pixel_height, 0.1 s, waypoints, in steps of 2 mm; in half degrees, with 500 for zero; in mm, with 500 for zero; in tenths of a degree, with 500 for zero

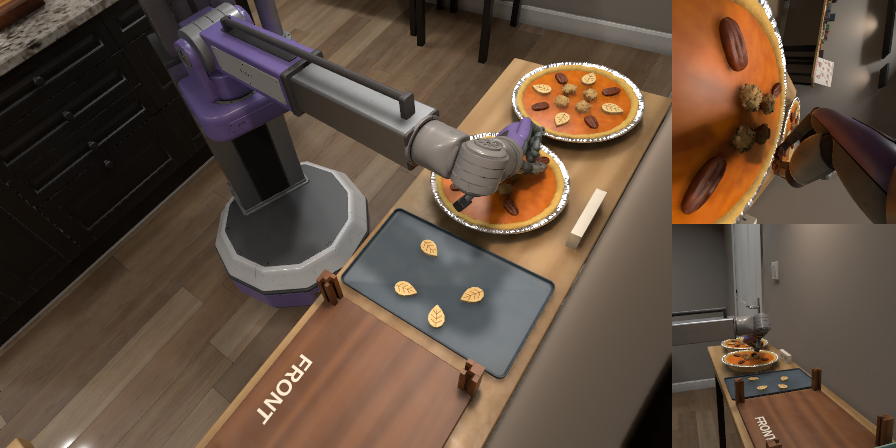R 259 638 559, 77 64 5, -7 0 100, 0, tips 14 38 122, 15 68 123, 7 34 82, -8 30 74, -18 32 67. Base. Camera 1543, -14 80 58, 99 17 0

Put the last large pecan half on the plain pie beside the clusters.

R534169442500502501501t501505499i500497500m500500500r500500499l501500500 B500500500
